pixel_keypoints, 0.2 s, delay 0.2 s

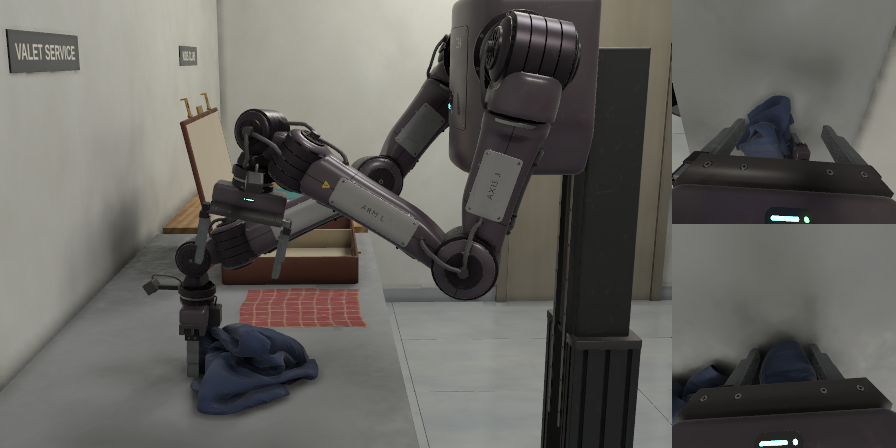R -264 262 1440, -5 98 21, -1 -21 98, 70. L -153 61 1185, -20 96 20, -98 -20 -5, 110. Base. Camera 571, 0 -98 -21

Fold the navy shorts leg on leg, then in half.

R361616500358717505365694495 L416446500361544500443568500 B500500500
